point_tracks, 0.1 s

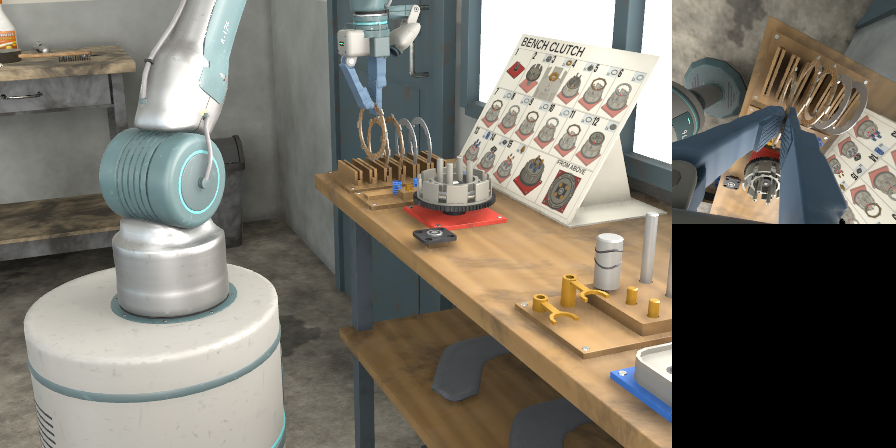R 69 -220 1602, 4 95 30, 90 -16 40, 2. Base. Camera 437, -3 -95 -31
0: (369.8, 42.7, 1.566)
1: (366.4, 107.7, 1.598)
2: (376.5, 106.4, 1.607)
base: (0.000, 0.000, 0.000)

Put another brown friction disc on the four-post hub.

0: (382.2, 41.7, 1.515)
1: (382.5, 108.5, 1.551)
2: (390.1, 106.2, 1.563)
